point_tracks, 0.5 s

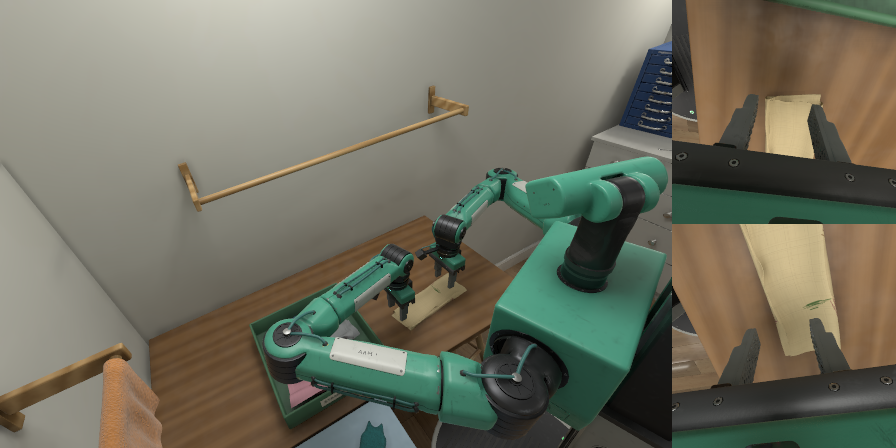R 355 179 1094, 12 79 60, -46 -49 74, 50. L 187 262 1019, 12 79 60, -46 -49 74, 50. Base. Camera 1730, -13 -79 -60
0: (446.2, 250.4, 1.023)
1: (451.1, 284.4, 1.068)
2: (436.2, 271.3, 1.120)
10: (395.7, 281.7, 0.948)
11: (389.6, 301.2, 1.045)
12: (403.2, 316.8, 0.993)
base: (0.000, 0.000, 0.000)

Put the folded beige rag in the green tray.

0: (458.6, 249.9, 1.058)
1: (462.9, 282.8, 1.104)
2: (446.9, 269.8, 1.157)
10: (410.8, 279.9, 0.983)
11: (403.0, 298.3, 1.082)
12: (417.9, 313.8, 1.029)
